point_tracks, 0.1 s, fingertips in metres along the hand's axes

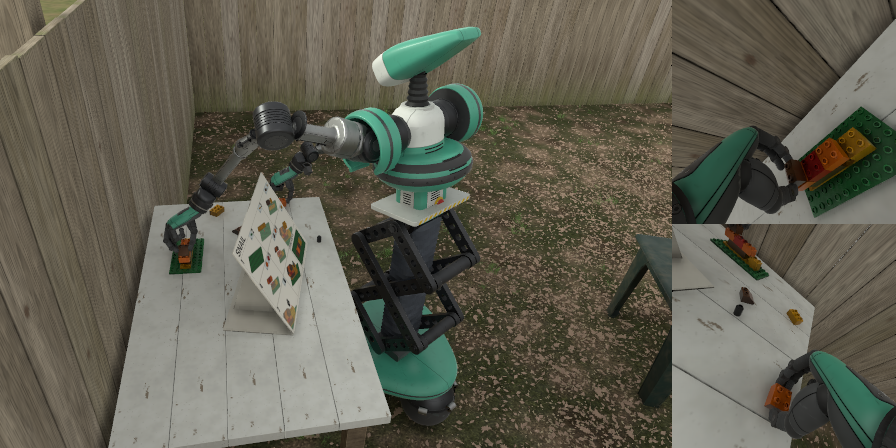R -209 -89 1885, -6 83 55, -98 5 -19, 30, tips 15 22 124, 24 66 126, 6 67 125, -10 40 66, -21 39 60. L -469 71 1516, -2 95 31, 98 -5 22, 25, tips 14 -23 124, 24 -63 125, 6 -63 125, -11 -43 55, -22 -42 51. Base. Camera 1001, 5 -83 -55
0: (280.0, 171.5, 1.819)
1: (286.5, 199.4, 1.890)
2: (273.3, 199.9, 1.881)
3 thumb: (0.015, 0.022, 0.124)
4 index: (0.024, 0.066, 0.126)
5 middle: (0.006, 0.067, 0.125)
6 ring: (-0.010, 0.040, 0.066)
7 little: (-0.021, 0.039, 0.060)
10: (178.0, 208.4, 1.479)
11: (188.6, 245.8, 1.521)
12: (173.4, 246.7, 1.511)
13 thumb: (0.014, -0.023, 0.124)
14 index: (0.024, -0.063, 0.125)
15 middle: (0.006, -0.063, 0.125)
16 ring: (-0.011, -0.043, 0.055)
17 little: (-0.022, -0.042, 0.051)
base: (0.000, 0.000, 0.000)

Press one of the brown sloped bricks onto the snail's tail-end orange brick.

0: (279.7, 171.6, 1.819)
1: (284.3, 199.5, 1.889)
2: (275.0, 199.9, 1.882)
3 thumb: (0.015, 0.021, 0.124)
4 index: (0.024, 0.066, 0.125)
5 middle: (0.006, 0.063, 0.125)
6 ring: (-0.010, 0.041, 0.065)
10: (178.6, 210.8, 1.486)
11: (186.6, 248.3, 1.525)
12: (176.6, 248.9, 1.518)
13 thumb: (0.020, -0.056, 0.113)
14 index: (0.022, -0.047, 0.120)
15 middle: (0.005, -0.049, 0.119)
